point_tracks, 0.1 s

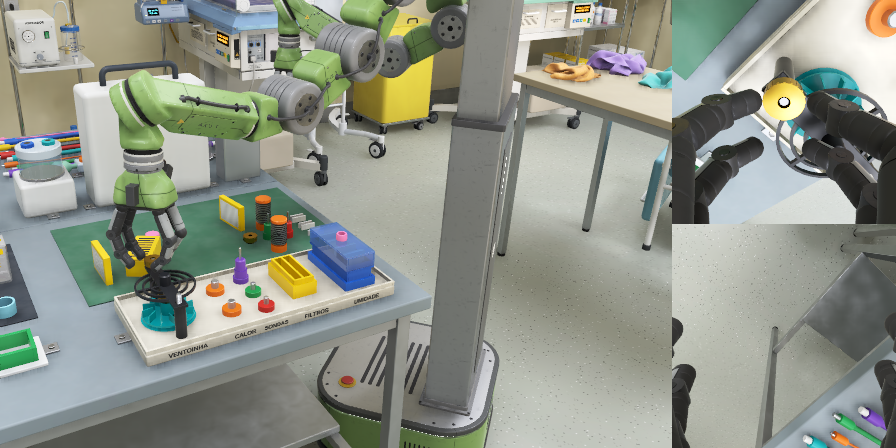R -130 -342 1959, -3 90 43, -33 40 -86, 126, tips 18 -74 147, 18 74 147, -18 74 147, -18 -74 147. L -303 54 1140, -5 94 35, 98 12 -19, 29, tips 18 22 147, 18 -22 147, -18 -22 146, -18 21 146. Base. Camera 650, 3 -90 -43
0: (288.2, 56.2, 1.908)
1: (298.1, 93.4, 2.022)
2: (277.8, 106.3, 1.896)
3: (0.018, -0.074, 0.147)
4: (0.018, 0.074, 0.147)
5: (-0.018, 0.074, 0.147)
6: (-0.018, -0.074, 0.147)
10: (143.9, 185.5, 1.098)
11: (161.2, 258.4, 1.135)
12: (133.3, 254.5, 1.145)
13: (0.018, 0.022, 0.147)
14: (0.018, -0.022, 0.147)
15: (-0.018, -0.022, 0.146)
16: (-0.018, 0.021, 0.146)
base: (0.000, 0.000, 0.000)

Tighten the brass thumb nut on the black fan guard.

10: (146.0, 185.9, 1.099)
11: (167.7, 255.4, 1.147)
12: (136.8, 258.2, 1.135)
13: (0.018, 0.022, 0.146)
14: (0.018, -0.023, 0.147)
15: (-0.018, -0.022, 0.147)
